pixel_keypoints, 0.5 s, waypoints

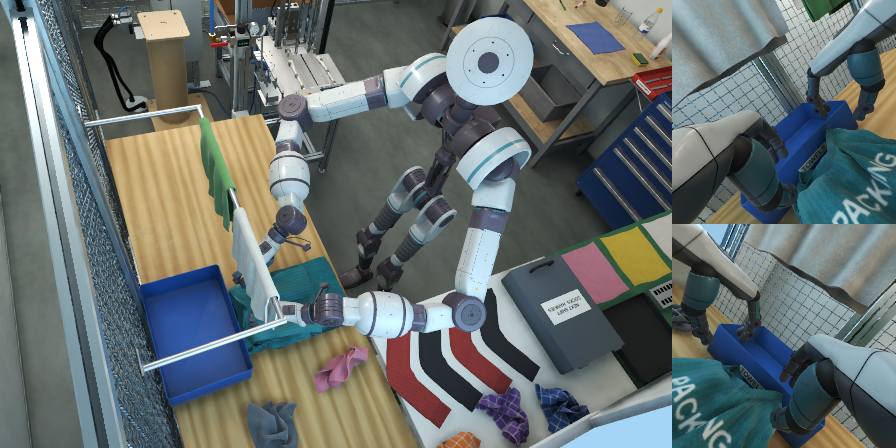R -295 188 1644, -42 68 60, -59 30 -75, 45, tips 21 25 153, 30 91 155, 6 91 155. L -230 320 1572, -51 48 71, 86 26 44, 46, tips 21 -25 153, 30 -91 154, 6 -91 154. Base. Camera 1669, 19 -54 -82

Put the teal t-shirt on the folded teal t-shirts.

R471525544462554539452561545t500500500i500500500m500501500 L495607540486629537469626536t500500500i500500500m500500500 B500500500
